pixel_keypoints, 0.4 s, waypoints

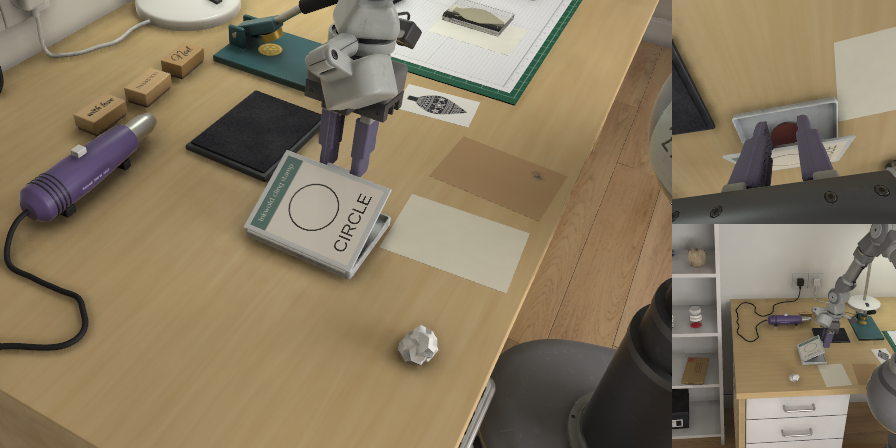R 10 -73 793, -12 81 58, 88 36 -32, 28. Camera 554, 5 -73 -68

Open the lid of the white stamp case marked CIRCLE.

R512220438475374433511394434
